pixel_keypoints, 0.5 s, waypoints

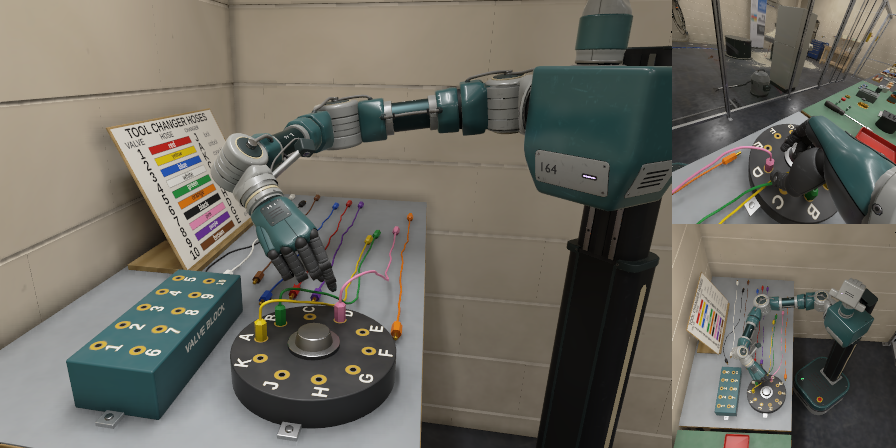R -16 80 690, 45 84 31, 32 17 -93, 19, tips 15 23 124, 15 70 125, 7 43 74, -10 40 66, -21 39 61. Base. Camera 404, 1 -95 -32

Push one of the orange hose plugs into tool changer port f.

R485449502493561497506569509t500500500i500500500m500500500r500500500l500500499 B500500500
